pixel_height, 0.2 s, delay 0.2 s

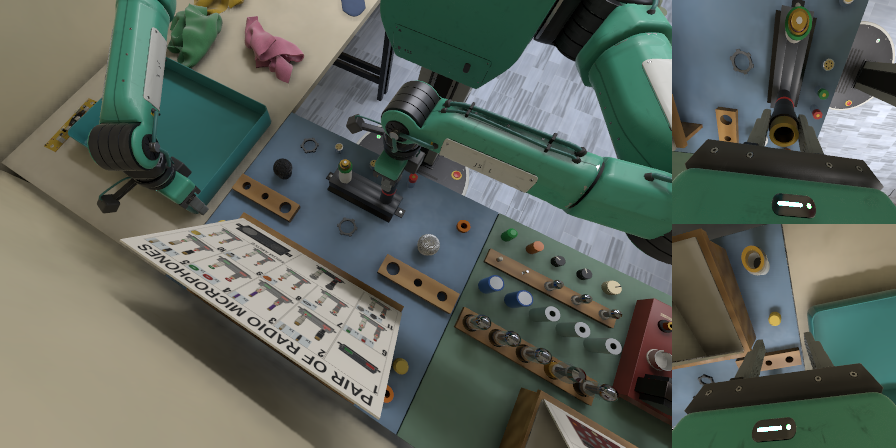R -345 596 267, -1 100 0, -84 -1 54, 58. L 100 595 316, 0 100 -1, 54 1 84, 38. Base. Camera 745, -4 94 33, 100 4 0

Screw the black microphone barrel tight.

R190201149 L391177149500502500521 B500500500
